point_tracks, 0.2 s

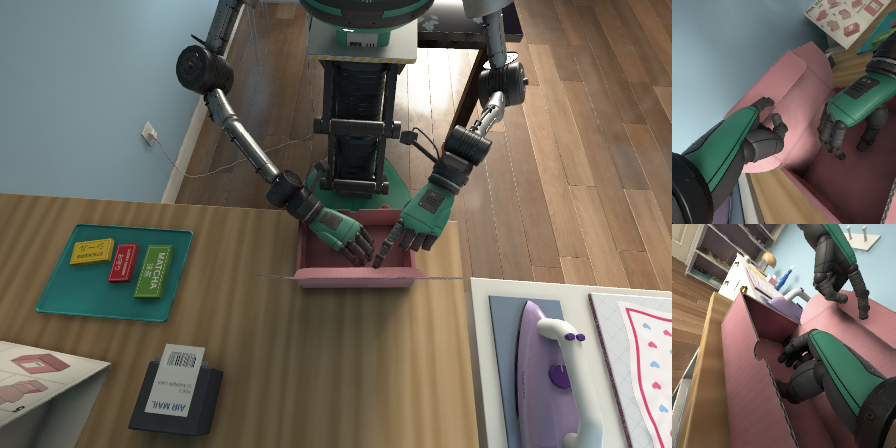R 54 60 789, 39 63 67, 75 20 -63, 28, tips 15 25 124, 21 68 125, 4 69 125, -13 70 122, -28 71 110. L 125 43 679, -19 70 69, 55 -51 67, 0, tips 32 -83 88, 24 -137 103, 5 -40 64, -10 -37 59, -21 -38 54. Base. Camera 1551, -2 -47 -88
0: (338.4, 215.3, 0.709)
1: (350.3, 246.7, 0.804)
2: (367.0, 251.9, 0.774)
3: (0.015, 0.025, 0.124)
4: (0.021, 0.068, 0.125)
5: (0.004, 0.069, 0.125)
6: (-0.013, 0.070, 0.122)
7: (-0.028, 0.071, 0.110)
10: (420.9, 199.4, 0.596)
11: (400.7, 242.0, 0.685)
12: (396.4, 247.5, 0.672)
13: (0.032, -0.083, 0.088)
14: (0.024, -0.137, 0.103)
15: (0.005, -0.040, 0.064)
16: (-0.010, -0.037, 0.059)
17: (-0.021, -0.038, 0.054)
base: (0.000, 0.000, 0.000)

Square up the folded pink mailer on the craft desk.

0: (338.1, 217.3, 0.718)
1: (347.0, 246.9, 0.820)
2: (369.4, 254.1, 0.779)
3: (0.015, 0.008, 0.125)
7: (-0.027, 0.071, 0.110)
10: (419.6, 191.5, 0.595)
11: (400.4, 234.2, 0.687)
12: (396.0, 239.8, 0.674)
14: (0.037, -0.148, 0.089)
15: (0.006, -0.040, 0.064)
16: (-0.011, -0.036, 0.059)
